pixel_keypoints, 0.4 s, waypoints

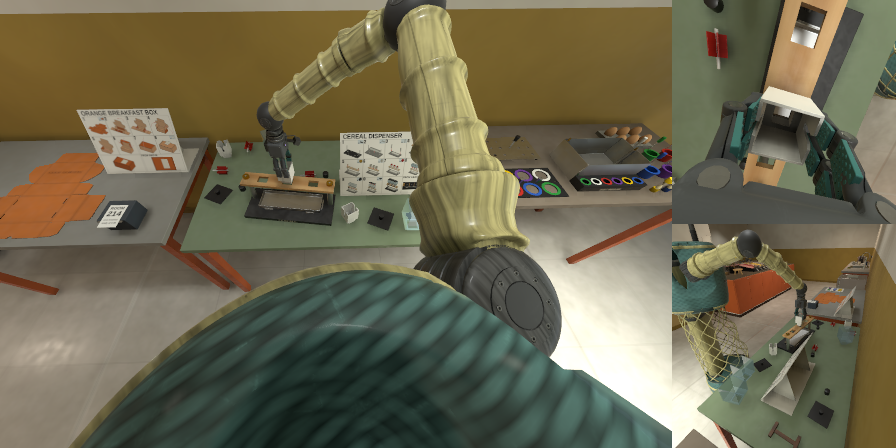R -216 -233 938, 1 54 84, -11 84 -53, 57. Base. Head -34 57. Camera 1636, 0 -54 -84

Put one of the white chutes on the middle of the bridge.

R441380501450408498446424505 E501500
